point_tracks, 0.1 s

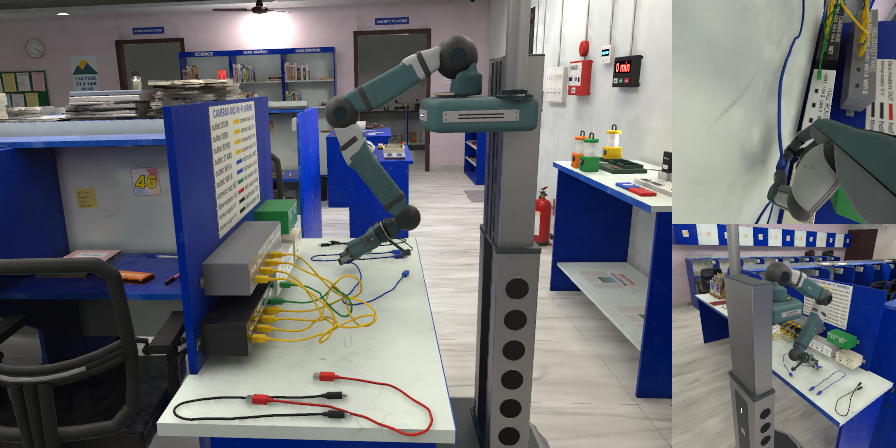R 29 114 1686, -48 48 73, -77 18 -62, 3, tips 18 33 107, 19 58 108, 7 44 64. Base. Camera 546, -3 -97 -24
0: (364.9, 242.5, 1.598)
1: (347.3, 259.5, 1.693)
2: (341.5, 261.2, 1.679)
3: (0.018, 0.033, 0.107)
4: (0.019, 0.058, 0.108)
5: (0.007, 0.044, 0.064)
base: (0.000, 0.000, 0.000)

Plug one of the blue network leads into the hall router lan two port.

0: (364.8, 236.5, 1.594)
1: (346.7, 254.0, 1.688)
2: (341.7, 255.3, 1.676)
3: (0.020, 0.049, 0.097)
4: (0.021, 0.042, 0.098)
5: (0.006, 0.045, 0.063)
